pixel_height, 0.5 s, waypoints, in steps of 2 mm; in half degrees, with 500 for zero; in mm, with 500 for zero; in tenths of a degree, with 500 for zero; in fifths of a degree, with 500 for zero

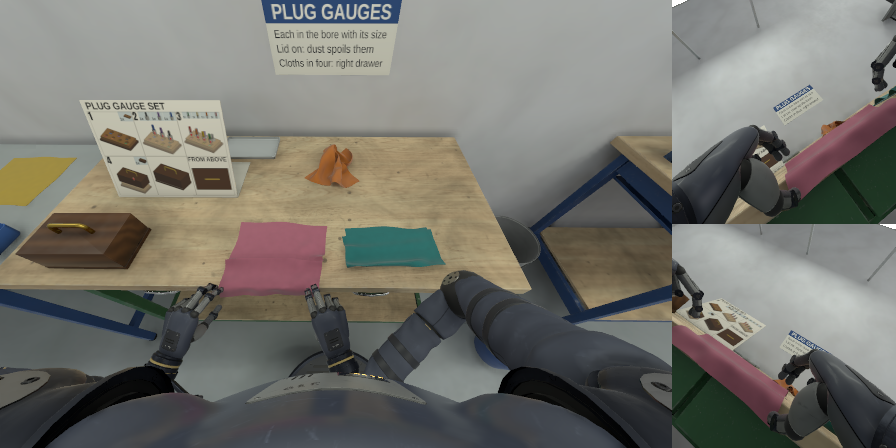R -55 579 174, -30 53 80, -18 -85 49, 47, tips 15 16 124, 24 78 125, 7 78 125, -10 41 66, -22 39 59. L -304 578 175, 25 53 81, -15 85 -50, 47, tips 15 -16 124, 23 -77 125, 6 -78 126, -10 -40 66, -21 -39 59. Base. Head 0 54. Camera 1493, 0 81 58, 100 0 0

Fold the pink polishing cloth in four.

R312292448504500502501t500500500i500500500m500500500r500500499l500500500 L224291449503500499501t500500500i500500500m500500500l500500500 B500500500
